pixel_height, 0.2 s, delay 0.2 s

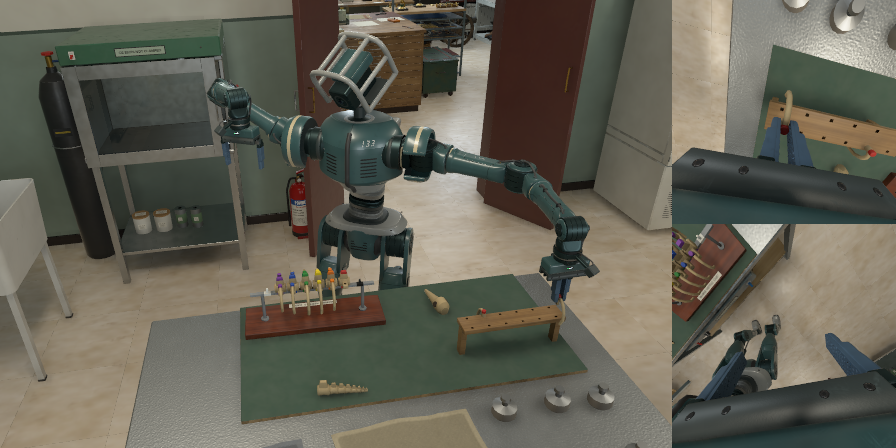R -316 665 1608, 0 100 0, -93 0 36, 110. L 566 898 1173, 1 100 0, -99 1 -17, 11. Base. Camera 1079, -2 49 87, 100 3 0

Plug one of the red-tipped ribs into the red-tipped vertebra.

R244162415 L531271251500500500489 B500500500
